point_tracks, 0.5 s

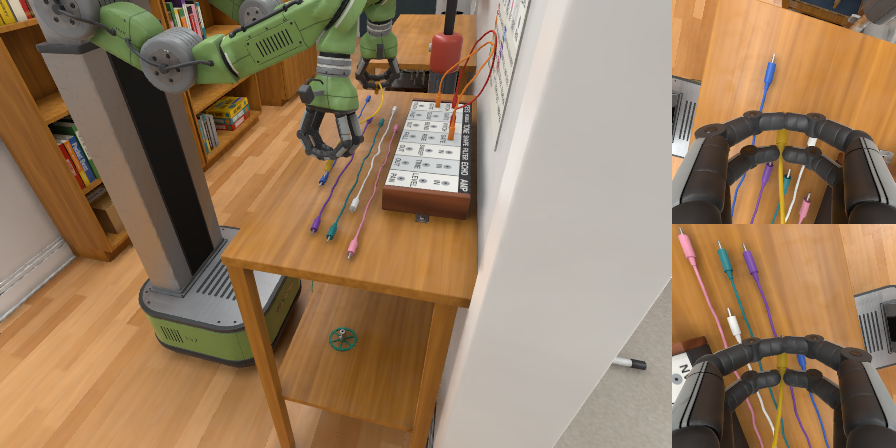R -17 -124 734, -8 90 43, -86 -29 43, 0, tips 18 -5 131, 18 4 131, -18 6 131, -18 -11 131. L 112 -377 1052, 6 59 80, 100 -3 -5, 0, tips 18 4 131, 18 -5 131, -18 -11 131, -18 6 130. Base. Camera 1183, -4 -79 -61
0: (331.2, 91.6, 0.682)
1: (330.7, 158.8, 0.730)
2: (321.7, 156.6, 0.738)
3: (0.018, -0.005, 0.131)
4: (0.018, 0.004, 0.131)
5: (-0.018, 0.006, 0.131)
6: (-0.018, -0.011, 0.131)
10: (377.8, 41.5, 0.955)
11: (380.0, 84.1, 1.051)
12: (372.7, 84.4, 1.052)
13: (0.018, 0.004, 0.131)
14: (0.018, -0.005, 0.131)
15: (-0.018, -0.011, 0.131)
16: (-0.018, 0.006, 0.130)
base: (0.000, 0.000, 0.000)

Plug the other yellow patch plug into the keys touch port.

0: (334.0, 79.7, 0.675)
1: (338.6, 145.9, 0.737)
2: (331.6, 143.0, 0.749)
3: (0.019, 0.014, 0.115)
4: (0.018, -0.026, 0.105)
5: (-0.018, -0.021, 0.108)
6: (-0.018, 0.016, 0.108)
10: (379.1, 31.6, 0.955)
11: (381.6, 79.0, 1.037)
12: (374.5, 80.2, 1.034)
13: (0.018, -0.014, 0.116)
14: (0.018, 0.024, 0.106)
15: (-0.018, 0.018, 0.108)
16: (-0.018, -0.021, 0.107)
